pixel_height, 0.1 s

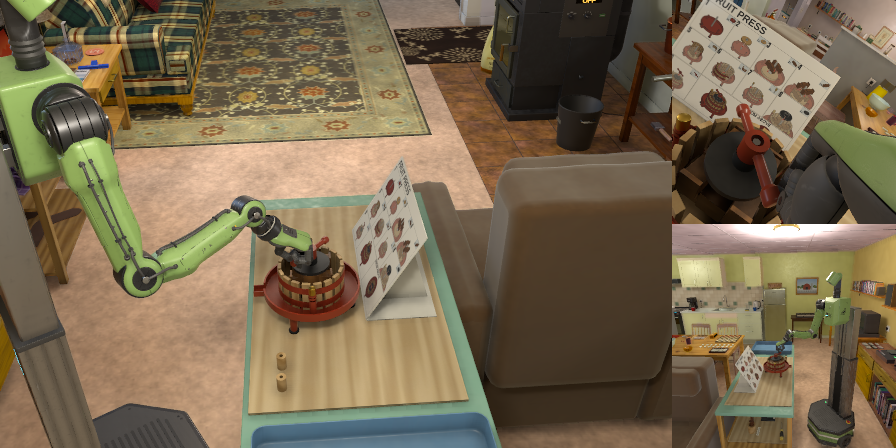R -113 1090 1405, 2 100 6, 99 -3 14, 0, tips 21 44 80, 17 50 125, 6 43 75, -10 41 66. Base. Camera 1292, -1 57 82, 100 1 0

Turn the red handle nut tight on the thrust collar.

R296263202500499500500t500501500i500496499m501500500r500500500 B500500500
